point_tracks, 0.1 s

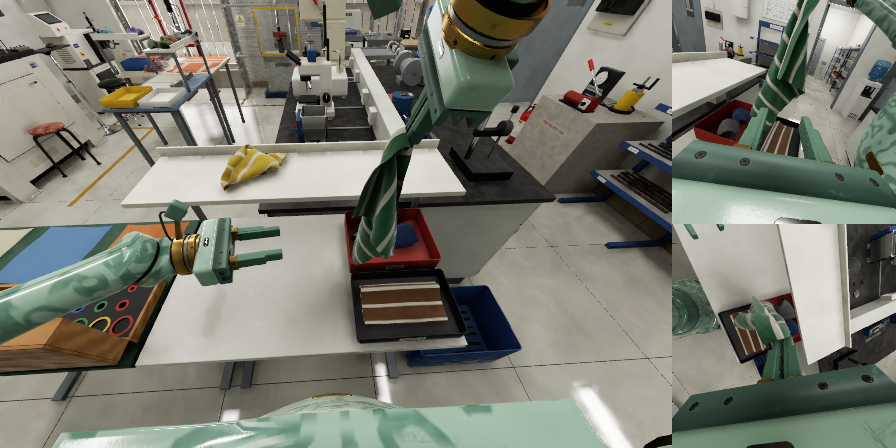R 106 -125 303, -11 30 95, -3 -95 30, 2. L -113 34 412, 96 -11 24, 25 72 -65, 44. Base. Head -3 48. Camera 687, 0 -67 -74
0: (475.1, 33.4, 0.190)
1: (414.3, 138.0, 0.300)
2: (412.0, 124.3, 0.307)
10: (201.1, 251.1, 0.382)
11: (274.8, 256.0, 0.391)
12: (272.3, 228.9, 0.433)
base: (0.000, 0.000, 0.000)
head: (-0.052, 0.836)

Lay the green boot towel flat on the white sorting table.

0: (472.4, 33.1, 0.189)
1: (412.5, 137.1, 0.300)
2: (410.6, 124.8, 0.306)
10: (199.9, 251.2, 0.383)
11: (273.6, 256.1, 0.391)
12: (271.2, 229.0, 0.433)
base: (-0.004, -0.028, 0.000)
head: (-0.054, 0.838)
